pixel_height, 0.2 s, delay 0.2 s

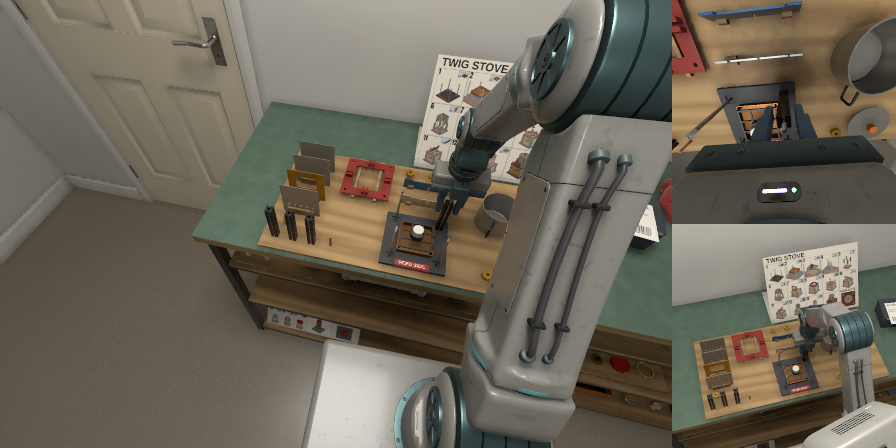R 261 604 479, 0 100 1, 97 0 -24, 30. Camera 709, 0 81 58, 100 0 0

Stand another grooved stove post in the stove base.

R450199133500500500500
